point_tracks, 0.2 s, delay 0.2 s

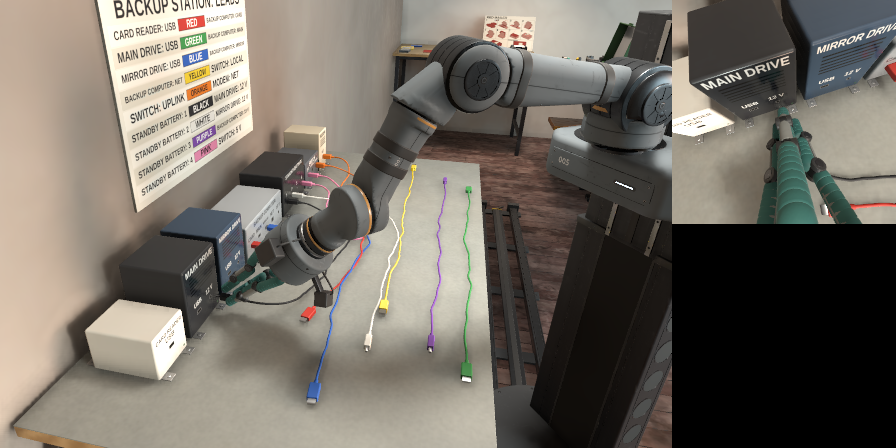R -179 120 867, -72 48 51, -3 -76 65, 13. Base. Camera 552, 1 -89 -45
0: (277.6, 261.8, 0.805)
1: (231.8, 299.6, 0.856)
2: (233.7, 283.7, 0.877)
base: (0.000, 0.000, 0.000)

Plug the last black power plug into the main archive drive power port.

0: (271.0, 262.3, 0.808)
1: (226.0, 297.0, 0.862)
2: (227.2, 287.3, 0.876)
